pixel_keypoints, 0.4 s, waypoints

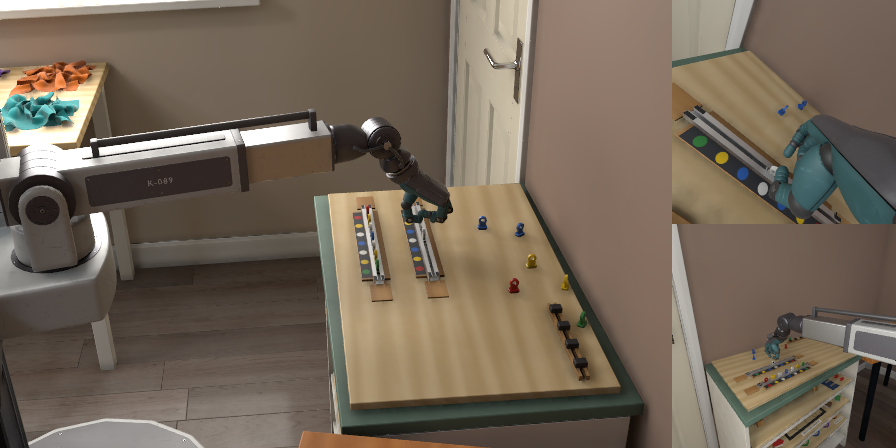R 183 2 1904, -5 86 50, 100 0 10, 1, tips 17 34 104, 19 63 105, 6 36 85, -8 31 77, -18 32 68. Base. Camera 1793, -3 -87 -50

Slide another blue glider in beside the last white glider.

R601408510594489506599486509i500500500m500501502r500500500l500500502
